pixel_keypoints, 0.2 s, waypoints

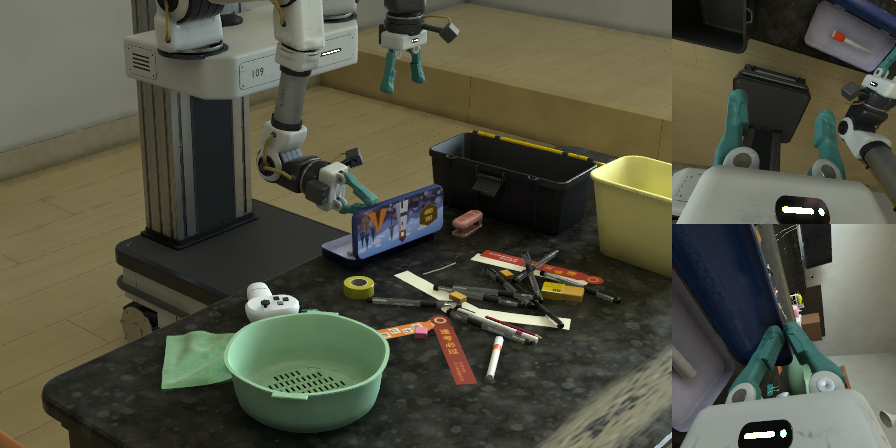R 52 -32 1826, 77 39 -51, 11 -86 -49, 1. L 117 -251 1966, 0 92 40, -67 29 -69, 72. Camera 1225, 0 -92 -39

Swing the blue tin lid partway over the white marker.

R470438507525489508526451502 L567185500549294500581278500
